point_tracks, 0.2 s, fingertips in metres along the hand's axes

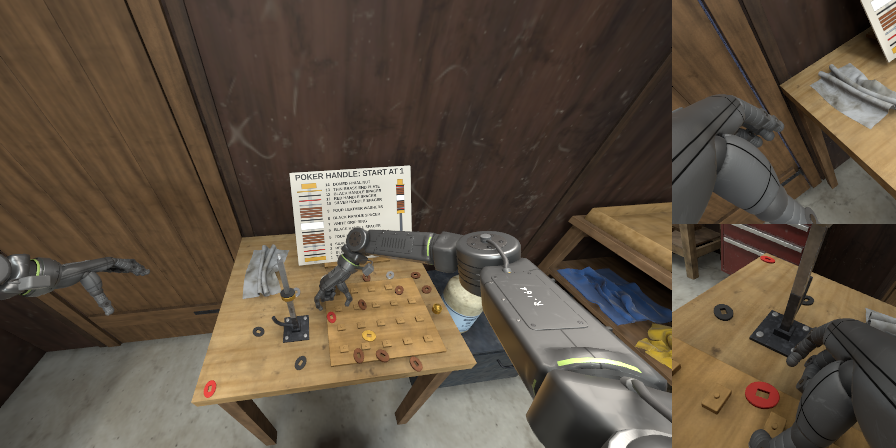R -6 233 633, 9 97 24, -99 12 -11, 42, tips 13 2 99, 13 76 100, 6 37 63, -8 34 55, -18 33 50. L -458 143 492, 34 75 57, -5 62 -78, 81, tips 13 10 103, 18 -89 104, 3 -90 105, -11 -90 102, -24 -88 86. Base. Camera 621, 0 -78 -62
0: (328.8, 266.5, 0.604)
1: (343.6, 303.8, 0.637)
2: (321.8, 307.3, 0.630)
3 thumb: (0.013, 0.002, 0.099)
4 index: (0.013, 0.076, 0.100)
5 middle: (0.006, 0.037, 0.063)
6 ring: (-0.008, 0.034, 0.055)
7 little: (-0.018, 0.033, 0.050)
10: (71.5, 251.3, 0.424)
11: (107.2, 309.3, 0.453)
12: (143.2, 270.2, 0.532)
13 thumb: (0.013, 0.010, 0.103)
14 index: (0.018, -0.089, 0.104)
15 middle: (0.003, -0.090, 0.105)
16 ring: (-0.011, -0.090, 0.102)
17 little: (-0.024, -0.088, 0.086)
base: (0.000, 0.000, 0.000)

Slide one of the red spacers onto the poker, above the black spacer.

0: (327.8, 265.5, 0.608)
1: (341.0, 303.5, 0.639)
2: (319.2, 306.5, 0.630)
3 thumb: (0.013, 0.003, 0.098)
4 index: (0.012, 0.077, 0.099)
10: (71.6, 251.2, 0.424)
11: (107.3, 309.3, 0.453)
12: (143.2, 270.2, 0.532)
